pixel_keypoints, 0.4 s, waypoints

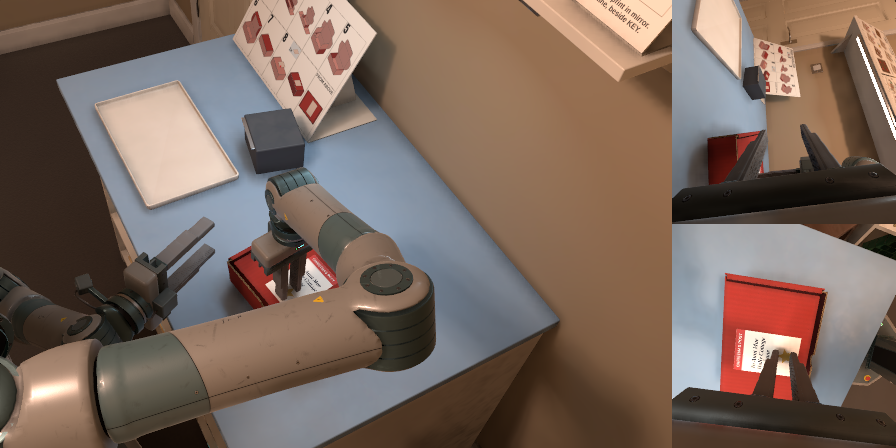R -87 116 1254, -8 62 78, -77 45 -44, 20. L -224 26 1183, 53 -59 61, 12 -66 -74, 60. Base. Camera 1900, 8 -62 -78

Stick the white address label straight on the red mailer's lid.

R456520475 L321585501368494500369539501 B500500500
